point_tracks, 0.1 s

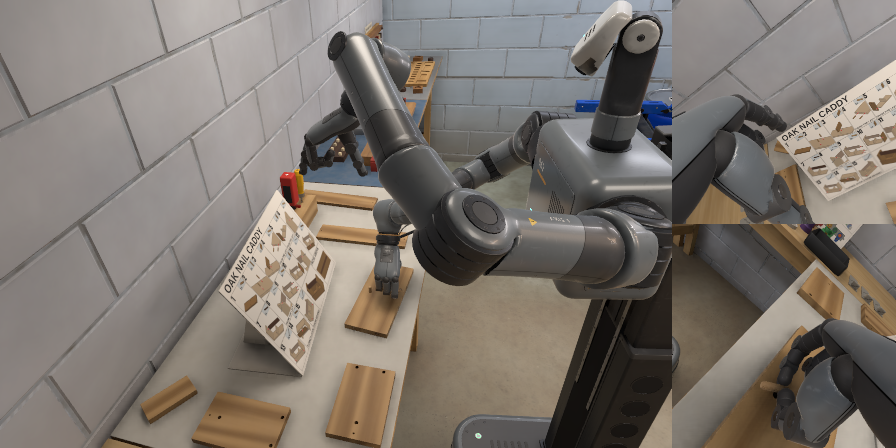R 154 189 1227, 8 82 56, -21 56 -80, 0, tips 17 37 107, 25 55 108, 6 44 67, -13 42 60. L -9 -102 860, 8 82 57, 99 -1 -14, 71, tips 17 13 122, 29 -105 124, 6 -44 75, -13 -41 66. Base. Camera 892, -8 -82 -57
0: (390.7, 257.7, 1.159)
1: (391.6, 289.3, 1.235)
2: (390.8, 294.3, 1.219)
3: (0.017, 0.037, 0.107)
4: (0.025, 0.055, 0.108)
5: (0.006, 0.044, 0.067)
6: (-0.013, 0.042, 0.060)
10: (324.2, 110.0, 0.792)
11: (353.7, 169.4, 0.853)
12: (307.2, 170.6, 0.866)
13: (0.017, 0.013, 0.122)
14: (0.029, -0.105, 0.124)
15: (0.006, -0.044, 0.075)
16: (-0.013, -0.041, 0.066)
base: (0.000, 0.000, 0.000)

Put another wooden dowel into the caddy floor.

0: (390.6, 253.8, 1.152)
1: (391.5, 285.8, 1.228)
2: (390.6, 290.8, 1.212)
3: (0.018, 0.039, 0.106)
4: (0.025, 0.052, 0.106)
5: (0.006, 0.044, 0.068)
6: (-0.013, 0.042, 0.059)
10: (324.2, 109.9, 0.792)
11: (353.9, 169.3, 0.853)
12: (307.2, 170.5, 0.866)
14: (0.029, -0.105, 0.123)
15: (0.006, -0.043, 0.075)
